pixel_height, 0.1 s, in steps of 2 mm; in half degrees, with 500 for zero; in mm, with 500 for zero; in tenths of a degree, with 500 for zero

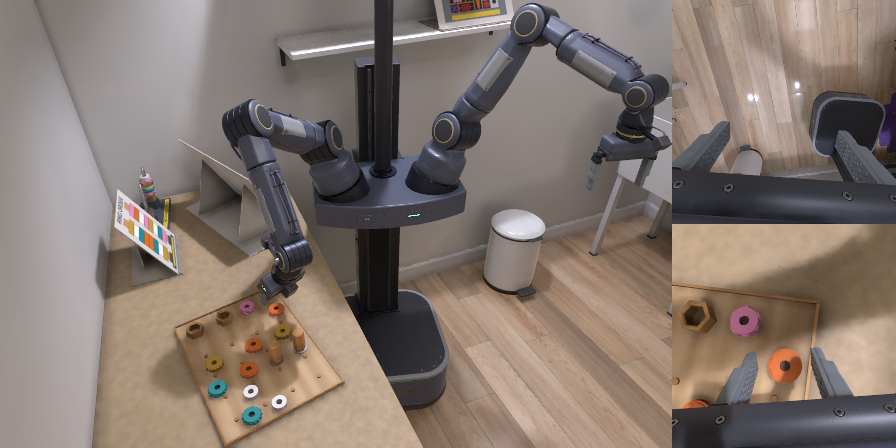R -209 862 925, -35 87 36, 71 0 70, 54. L 645 610 1001, 0 100 0, -100 0 -8, 110. Base. Camera 1730, -3 57 82, 100 5 0

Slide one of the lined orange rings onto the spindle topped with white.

R273298427 L615182560 B500500500
